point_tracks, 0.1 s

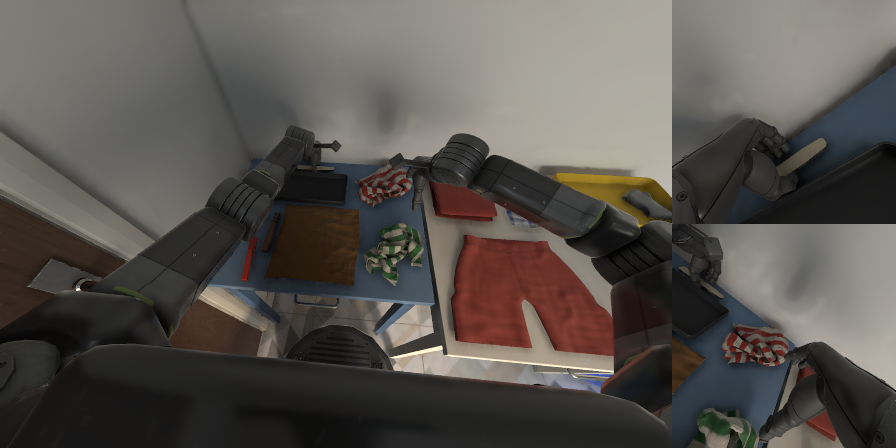R 211 -93 614, 0 55 84, 9 -84 54, 96, tips 15 -12 123, 21 106 124, 4 106 125, -13 107 122, -28 104 102. L -75 -221 850, 1 52 86, -10 85 -51, 32, tips 15 -23 124, 21 -70 125, 4 -70 125, -12 -71 122, -28 -73 109. Base. Head 5 55. Camera 1377, 0 -54 -84
0: (426.9, 154.0, 0.514)
1: (414.1, 206.0, 0.583)
2: (409.9, 174.0, 0.646)
3: (0.015, -0.012, 0.123)
4: (0.021, 0.106, 0.124)
5: (0.004, 0.106, 0.125)
6: (-0.013, 0.107, 0.122)
7: (-0.028, 0.104, 0.102)
10: (312.2, 138.1, 0.747)
11: (314.1, 169.6, 0.837)
12: (316.2, 159.8, 0.863)
13: (0.015, -0.023, 0.124)
14: (0.021, -0.070, 0.125)
15: (0.004, -0.070, 0.125)
16: (-0.012, -0.071, 0.122)
17: (-0.028, -0.073, 0.109)
base: (0.000, 0.000, 0.000)
head: (0.087, 0.958)

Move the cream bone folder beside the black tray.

0: (426.8, 154.0, 0.514)
1: (414.1, 205.9, 0.583)
2: (409.9, 174.0, 0.646)
10: (312.2, 138.3, 0.749)
11: (314.2, 169.7, 0.838)
12: (316.1, 160.2, 0.864)
13: (0.015, -0.024, 0.124)
14: (0.021, -0.069, 0.125)
15: (0.004, -0.068, 0.125)
16: (-0.012, -0.069, 0.122)
17: (-0.028, -0.071, 0.109)
